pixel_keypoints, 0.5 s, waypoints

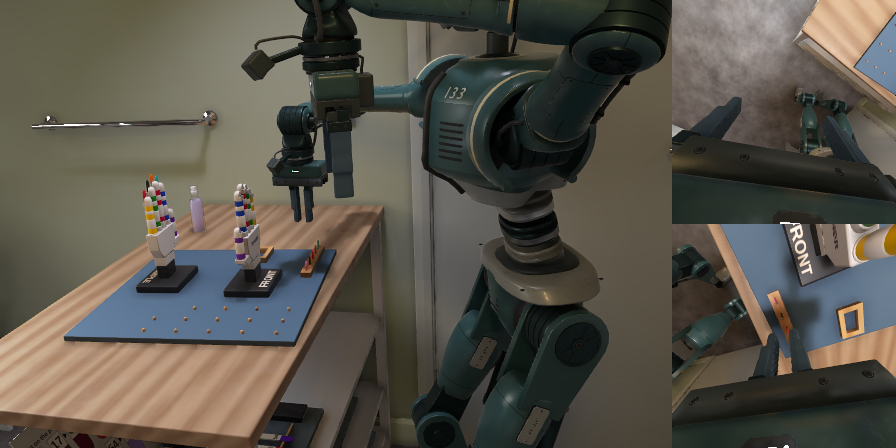R -71 -18 1373, 6 94 32, -95 -4 31, 16. L 3 -59 741, 7 95 32, -9 -31 95, 110. Base. Camera 552, -7 -95 -32

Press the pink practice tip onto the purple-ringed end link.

R463459495475538497460538494 L494269500 B500500500
